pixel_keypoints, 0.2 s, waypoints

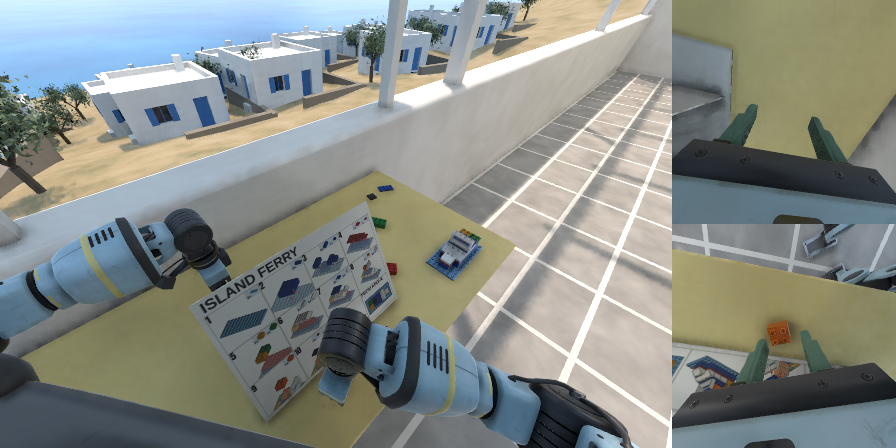R 15 323 521, 0 72 69, -44 62 -65, 46. L -290 164 640, 0 72 69, -68 -51 54, 72. Base. Head 10 44. Camera 646, 0 -72 -69

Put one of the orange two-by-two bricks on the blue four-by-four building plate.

R508699507512706506499755506 L369550500
